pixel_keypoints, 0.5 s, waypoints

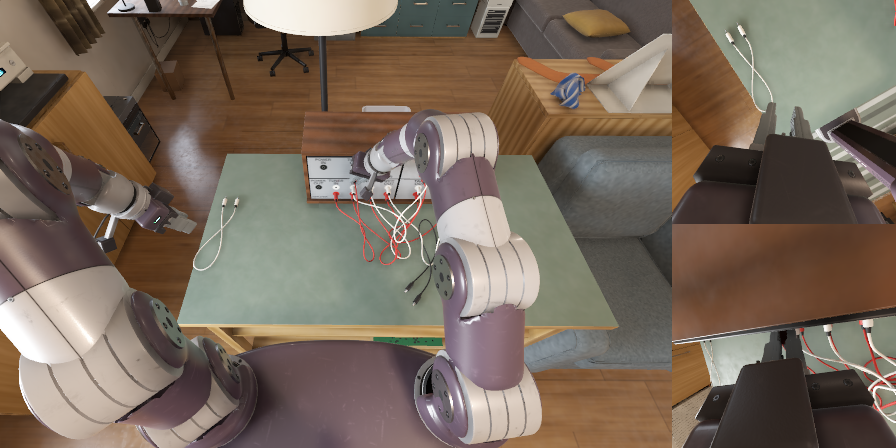R 58 -133 874, -33 14 93, 93 21 29, 10. L -337 -4 669, 25 28 93, 76 54 -36, 24. Base. Head 0 55. Camera 788, 0 -56 -83

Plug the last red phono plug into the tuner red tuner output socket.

R537410502516428504522430501 L303468504354503503343487503 B500500500
